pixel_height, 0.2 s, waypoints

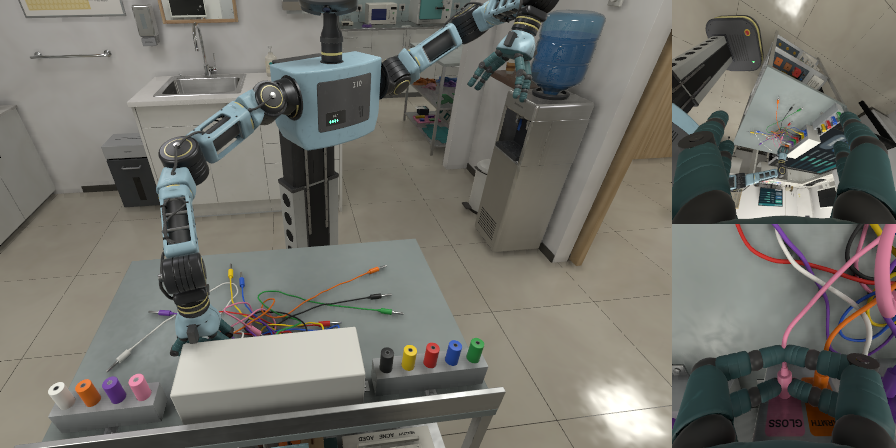R -280 688 500, 1 100 -7, 99 0 12, 0, tips 19 -5 108, 19 6 108, -19 11 107, -19 -10 107. L 408 267 980, -33 91 -23, 57 0 -82, 112, tips 19 66 131, 19 -66 131, -19 -66 131, -19 66 131. Base. Camera 734, 0 57 82, 100 1 0

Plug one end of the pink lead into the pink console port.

R207354045501500500500t500497499i500501498m500499500r500501499 L496088466500500500500 B500500500
